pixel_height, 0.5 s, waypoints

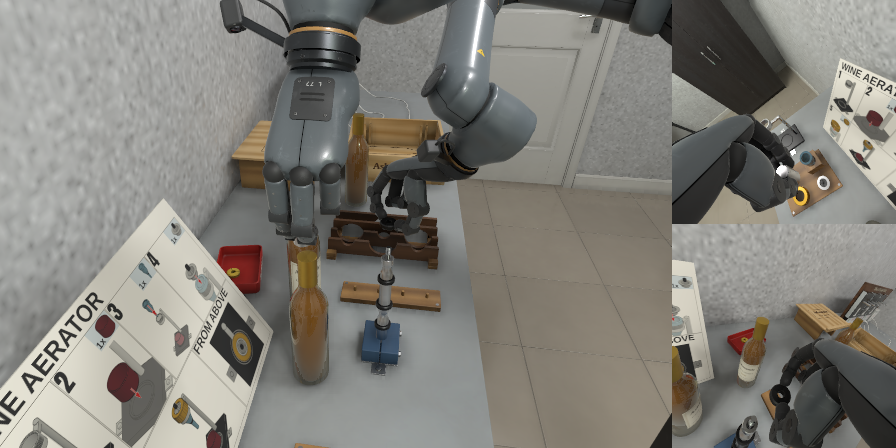R 85 388 598, -24 96 -13, -46 0 89, 11, tips 17 27 108, 25 63 109, 6 45 64, -14 42 56. L -33 241 383, 2 99 17, 12 -17 98, 11, tips 17 -32 123, 25 -60 125, 6 -60 124, -14 -43 56. Camera 616, 0 54 84, 100 -1 0

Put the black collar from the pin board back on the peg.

R391238225500501500497t501501499i500497498m500499501r500500502 L299217375500500500489t501490498i499509497m500503499r500500500
